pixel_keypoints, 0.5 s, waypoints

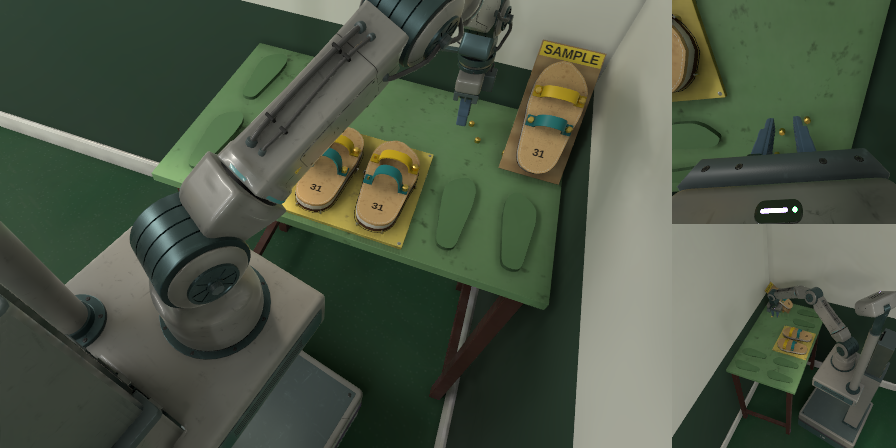R 276 -236 967, 5 60 79, 35 -76 55, 26. Base. Camera 700, 3 -58 -82

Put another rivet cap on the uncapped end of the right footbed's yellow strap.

R642261541631341537635322536 B500500500
